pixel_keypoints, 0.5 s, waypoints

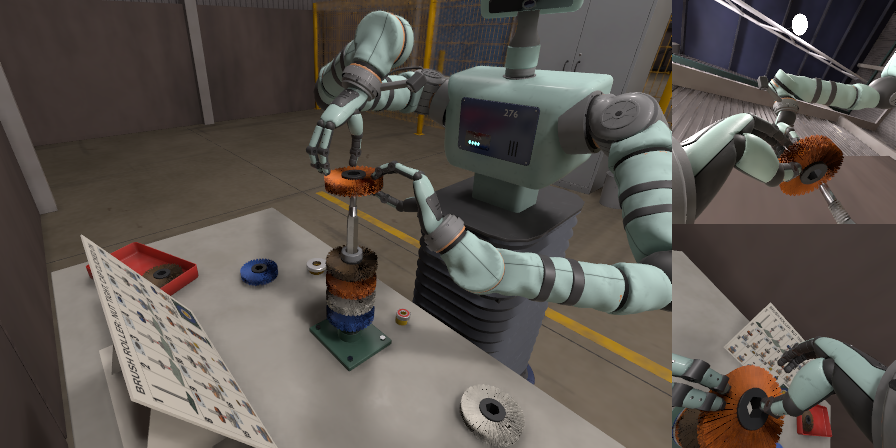R 4 -98 583, -1 88 47, -79 28 -54, 46, tips 12 10 104, 20 69 105, 5 69 105. L 71 -66 592, -86 -24 45, 0 88 47, 17, tips 13 -24 104, 20 -53 105, 6 -54 105. Base. Camera 585, 0 -89 -46

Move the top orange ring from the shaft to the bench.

R503320522t500500500i500500500m500499500 L615461500541448494542429506t502477491i498512496m499511495 B500500500
